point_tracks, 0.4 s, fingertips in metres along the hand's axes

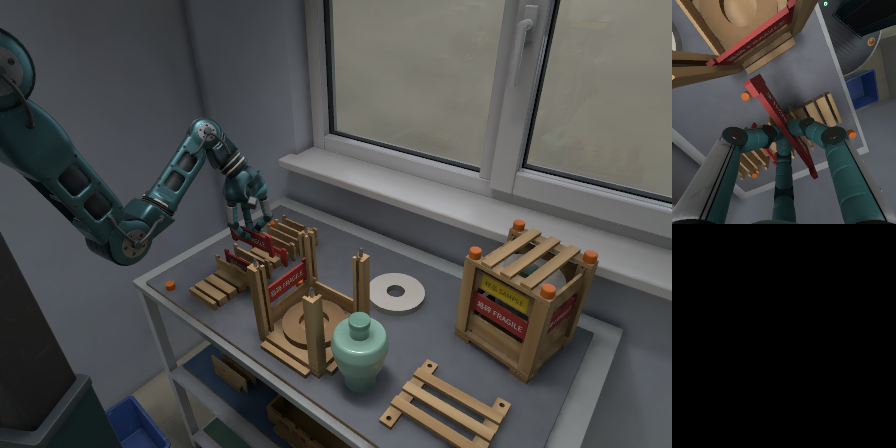R -197 17 1041, 4 85 52, -99 -4 15, 1, tips 0 -7 149, 11 7 152, -6 4 149. Base. Camera 775, -4 -85 -53
0: (242.9, 184.1, 0.979)
1: (254.9, 230.7, 1.040)
2: (246.2, 230.2, 1.043)
3 thumb: (0.000, -0.007, 0.149)
4 index: (0.011, 0.007, 0.152)
5 middle: (-0.006, 0.004, 0.149)
base: (0.000, 0.000, 0.000)

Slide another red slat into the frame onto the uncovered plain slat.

0: (271.2, 164.7, 0.920)
1: (285.2, 215.8, 0.978)
2: (271.0, 215.4, 0.983)
3 thumb: (0.000, 0.008, 0.139)
4 index: (-0.016, -0.009, 0.131)
5 middle: (0.015, -0.008, 0.132)
